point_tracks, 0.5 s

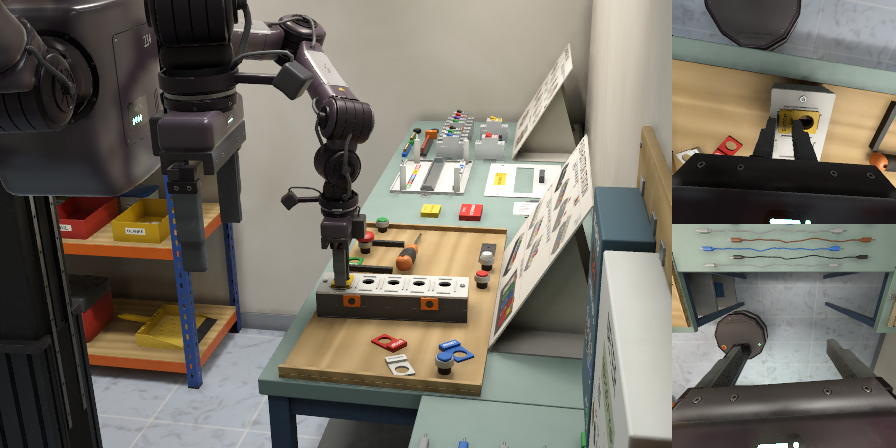R -114 8 796, 4 93 36, -14 36 -92, 110. L 10 92 1527, 4 93 36, 17 -36 92, 21. Base. Camera 711, -4 -93 -35
0: (200.8, 104.5, 0.753)
1: (230.9, 207.5, 0.856)
2: (192.1, 258.9, 0.736)
10: (338.2, 211.4, 1.484)
11: (342.7, 269.7, 1.546)
12: (338.9, 279.2, 1.509)
base: (0.000, 0.000, 0.000)

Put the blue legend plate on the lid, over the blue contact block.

0: (200.0, 104.0, 0.754)
1: (230.3, 207.1, 0.856)
2: (191.3, 258.4, 0.736)
10: (353.4, 208.1, 1.460)
11: (363.3, 267.3, 1.522)
12: (348.2, 277.5, 1.484)
